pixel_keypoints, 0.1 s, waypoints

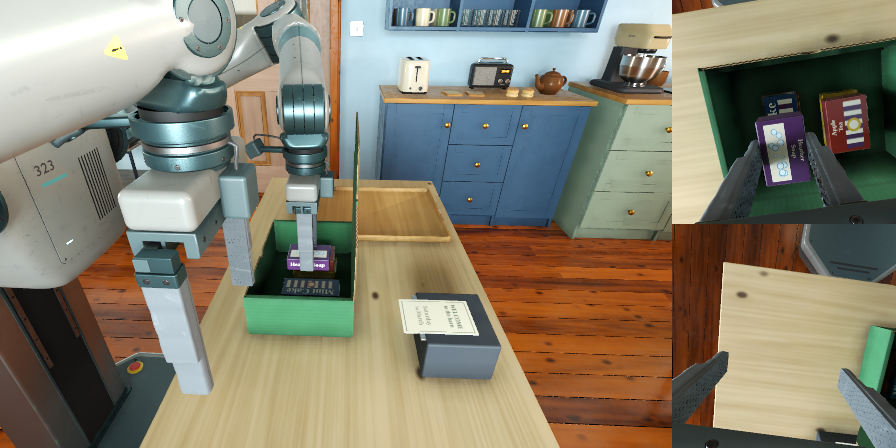R -112 93 360, -1 87 50, 5 -50 87, 128. L -50 55 667, -1 87 50, 4 -50 87, 50. Base. Camera 497, 1 -87 -50

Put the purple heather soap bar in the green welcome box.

R366479502358736501407571501 L471471515474542510470572519 B500500500
